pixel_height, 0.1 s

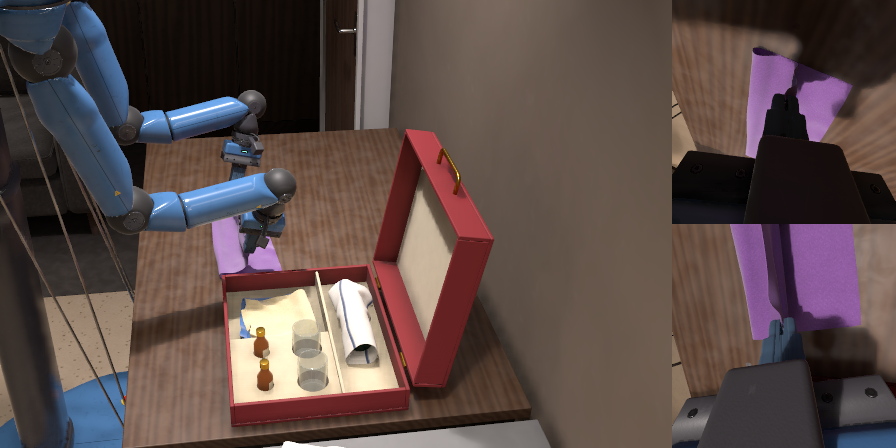R -186 1098 1652, -34 89 30, 93 28 23, 2. L -248 1097 1913, -21 93 -31, 93 28 23, 2. Base. Camera 1172, 1 53 85, 100 -1 0

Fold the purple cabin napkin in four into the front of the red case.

R257248064498499507498 L239192065498498507503 B500500500
